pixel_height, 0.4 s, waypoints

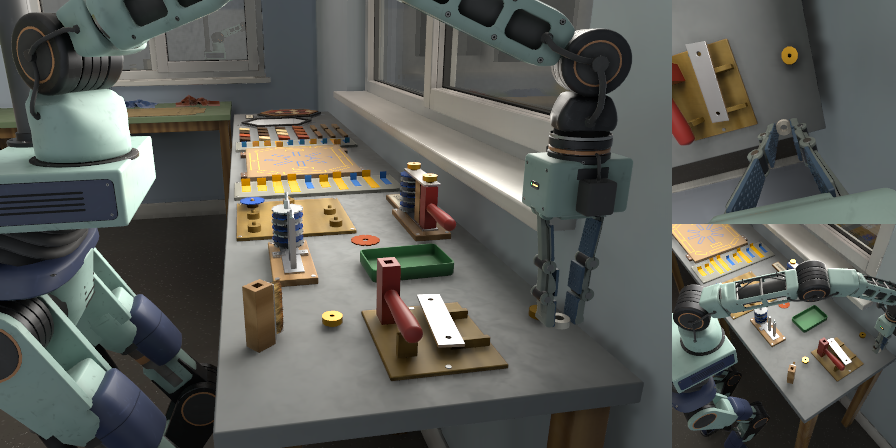R 266 311 593, 1 100 0, 99 -1 16, 23. Base. Camera 384, 0 33 95, 100 1 0

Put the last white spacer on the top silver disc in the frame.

R468232132500500501495 B500500500
